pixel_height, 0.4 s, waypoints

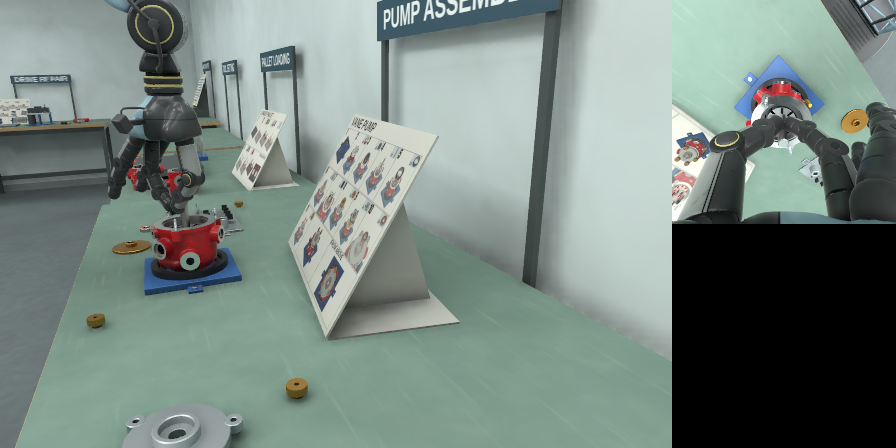R -286 195 834, -5 100 3, -87 -6 48, 0, tips 0 -12 175, 30 110 167, 0 9 177, -30 111 168. Base. Camera 338, -1 28 96, 100 2 0

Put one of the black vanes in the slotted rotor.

R172199142500501499500t500501499i500500500m500497498r500500500 B500500500
